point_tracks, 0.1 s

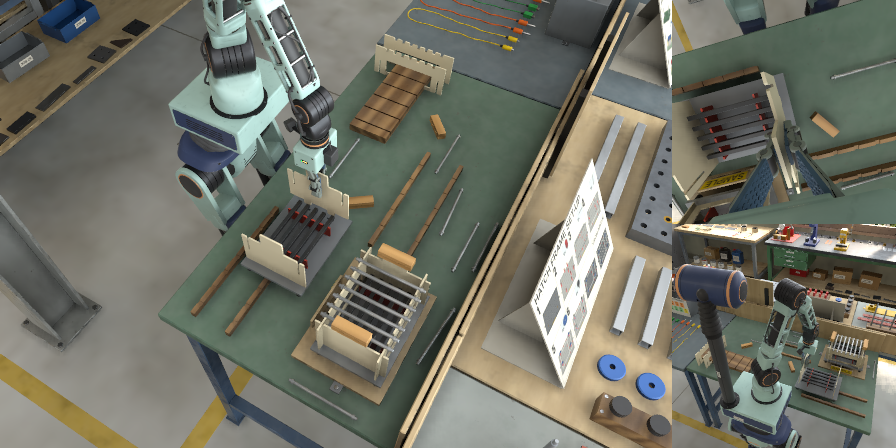R -43 -87 1397, 1 55 83, 50 -73 47, 3. Base. Camera 1231, 0 -58 -82
0: (315.1, 155.8, 1.296)
1: (314.8, 190.9, 1.391)
2: (319.7, 184.2, 1.402)
base: (0.000, 0.000, 0.000)

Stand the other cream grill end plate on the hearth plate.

0: (314.9, 158.4, 1.307)
1: (315.0, 192.9, 1.402)
2: (319.1, 187.3, 1.411)
